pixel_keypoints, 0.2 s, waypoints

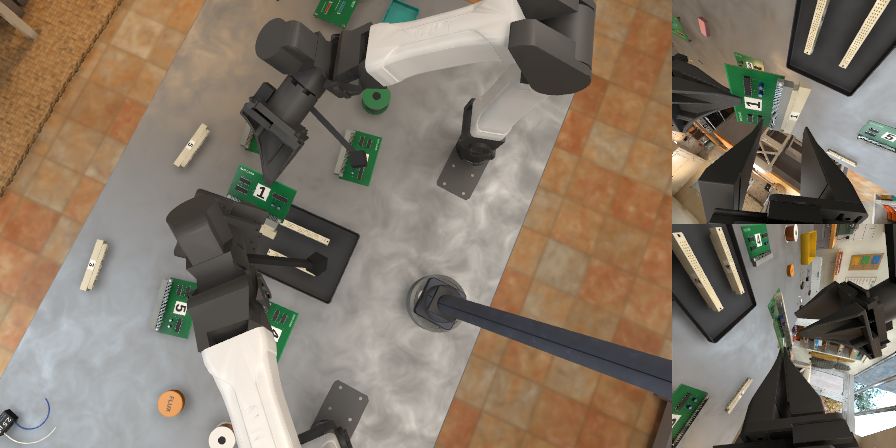R -102 -71 734, -62 73 29, -10 28 -95, 1. L -138 -3 721, -27 -43 86, -42 86 30, 52. Camera 866, 0 -15 -99

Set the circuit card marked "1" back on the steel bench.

R481341500436430497433433503 L423550513405522511422464512
